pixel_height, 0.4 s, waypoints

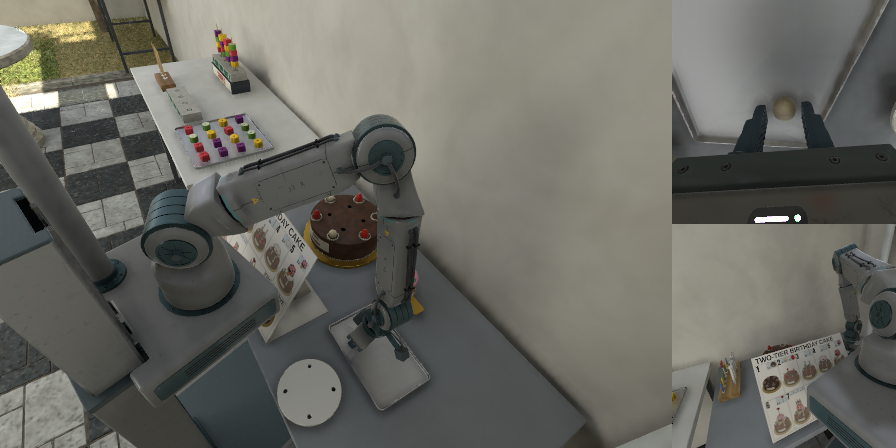R 107 857 445, -21 96 20, -71 -1 -70, 36. Base. Camera 882, 4 70 71, 100 -6 0

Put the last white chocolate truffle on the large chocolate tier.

R357338021500501500494 B501500500
